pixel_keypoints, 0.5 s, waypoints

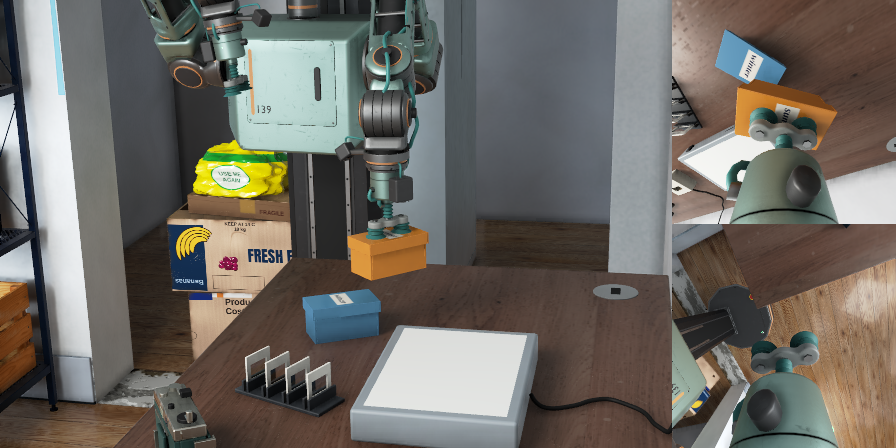R -172 -232 1972, 18 95 24, -33 29 -90, 40. L 82 16 1737, 4 96 27, 85 -17 50, 0. Camera 1386, -3 -96 -28

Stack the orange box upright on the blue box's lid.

R388201500 L506424500515535499502538501
